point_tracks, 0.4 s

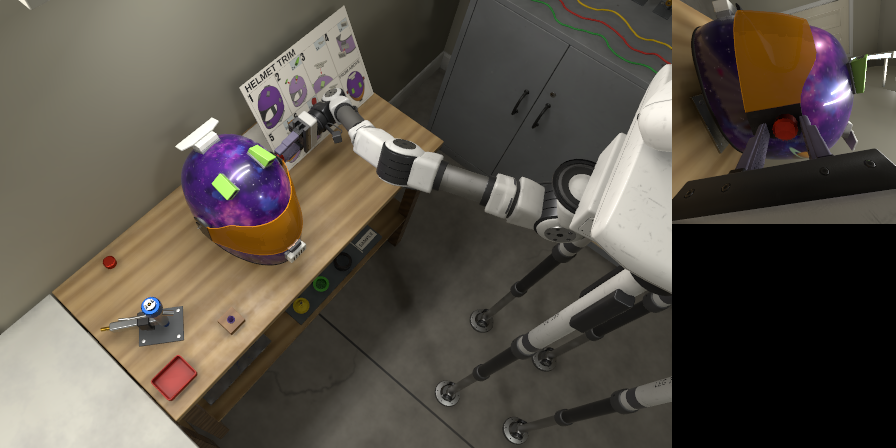R -145 -179 1367, -65 69 -32, 3 -39 -92, 43. Base. Camera 2083, 5 -44 -89
0: (310.2, 125.8, 1.405)
1: (280.6, 160.8, 1.396)
2: (278.9, 148.5, 1.338)
base: (0.000, 0.000, 0.000)

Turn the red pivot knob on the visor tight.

0: (310.5, 125.8, 1.404)
1: (273.7, 153.4, 1.391)
2: (286.1, 156.3, 1.342)
